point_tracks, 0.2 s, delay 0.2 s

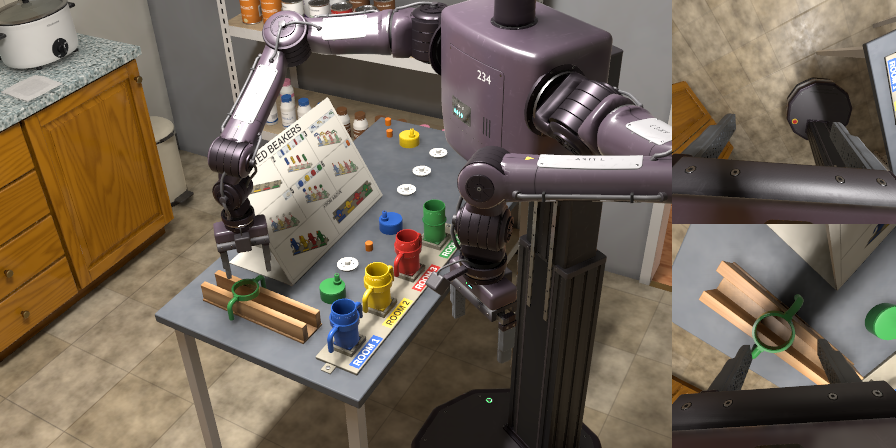R -192 97 1741, 9 81 58, 98 -18 10, 76. L 229 170 1261, 8 81 58, -46 -48 74, 110. Base. Camera 1183, -8 -81 -58
0: (238.7, 222.8, 1.671)
1: (225.6, 271.4, 1.736)
2: (268.9, 263.3, 1.746)
10: (481.6, 271.6, 1.191)
11: (456.1, 307.3, 1.309)
12: (505.2, 355.3, 1.212)
base: (0.000, 0.000, 0.000)

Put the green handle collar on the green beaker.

0: (234.2, 226.1, 1.678)
1: (220.9, 274.2, 1.742)
2: (264.1, 266.5, 1.752)
10: (482.1, 271.5, 1.191)
11: (456.5, 307.2, 1.309)
12: (505.6, 355.2, 1.212)
